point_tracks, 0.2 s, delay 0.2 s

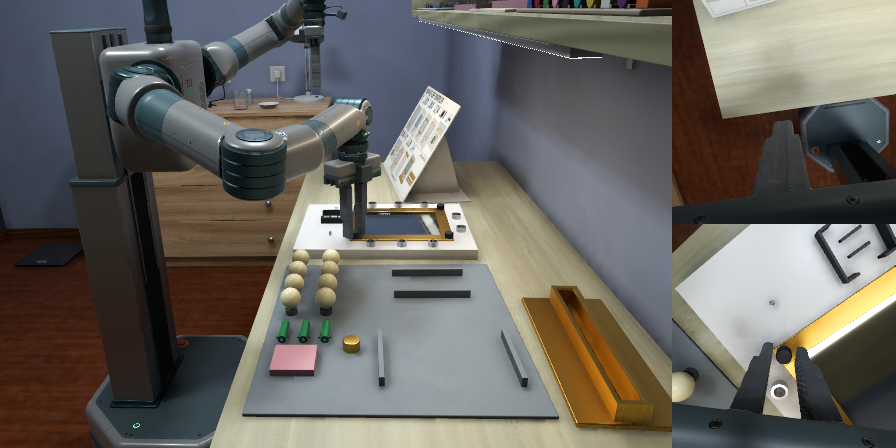R 41 14 1259, 3 93 36, 75 -26 61, 27. L -58 -429 1711, 3 93 35, -5 36 -93, 0. Base. Camera 512, -3 -93 -36
0: (352.1, 177.9, 1.216)
1: (345.4, 232.2, 1.245)
2: (360.6, 226.7, 1.273)
10: (314.0, 40.8, 1.668)
11: (315.6, 82.5, 1.701)
12: (316.1, 81.7, 1.720)
base: (0.000, 0.000, 0.000)

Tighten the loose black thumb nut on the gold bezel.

0: (351.9, 177.9, 1.216)
1: (355.8, 233.1, 1.238)
2: (350.2, 225.8, 1.280)
